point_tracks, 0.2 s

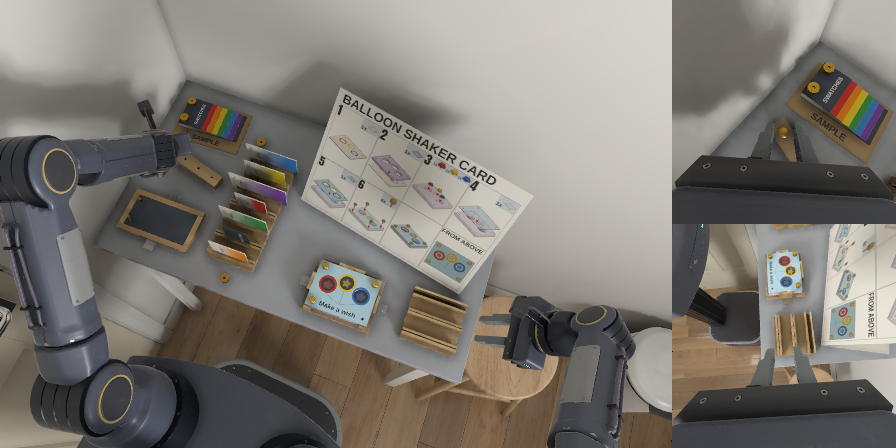R 271 192 925, -51 14 85, 34 -87 35, 27. L -385 -181 1188, -19 -19 96, 96 -24 14, 28. Base. Camera 1109, 4 -35 -94
0: (540.7, 331.8, 0.823)
1: (481.4, 341.4, 0.917)
2: (487.5, 317.1, 0.934)
10: (162.2, 147.6, 1.072)
11: (179.4, 142.7, 1.191)
12: (158.8, 147.2, 1.184)
base: (0.000, 0.000, 0.000)

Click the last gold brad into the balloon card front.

0: (540.8, 331.9, 0.824)
1: (481.4, 341.4, 0.918)
2: (487.6, 317.1, 0.934)
10: (162.5, 148.3, 1.077)
11: (179.5, 143.3, 1.196)
12: (159.1, 147.8, 1.189)
